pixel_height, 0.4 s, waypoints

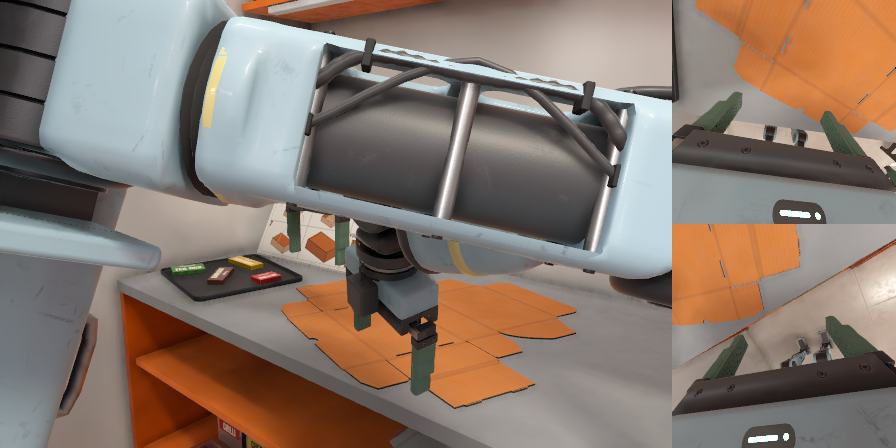R 61 267 586, 5 94 33, 48 27 -83, 110. L -34 230 904, 0 100 0, 69 0 -73, 110. Base. Camera 361, 0 20 98, 100 1 0

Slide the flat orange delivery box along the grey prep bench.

R375336101500490488500 L316250131 B500500500
